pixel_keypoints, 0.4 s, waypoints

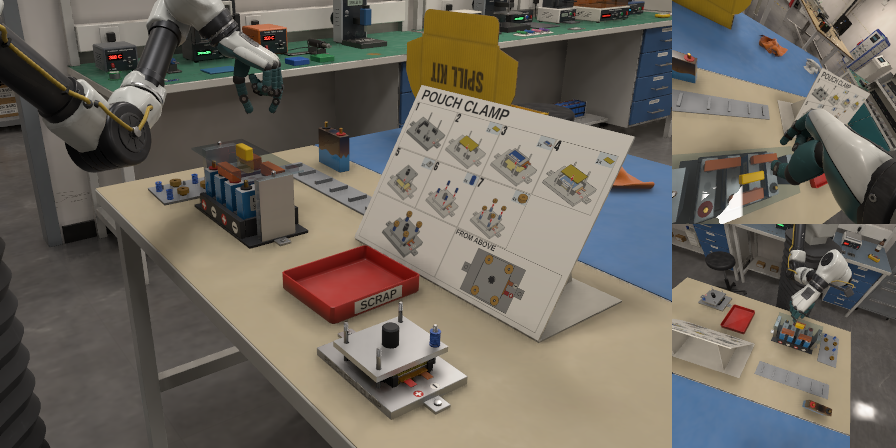R -138 -217 1236, 1 92 40, 100 -2 1, 15, tips 15 25 125, 15 68 126, 6 43 74, -10 41 66, -22 40 59. Base. Camera 514, -1 -92 -40

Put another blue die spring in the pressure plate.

R379217551376312551391312548t500499500i500500500m500500500r500500500l500500499 B500500500
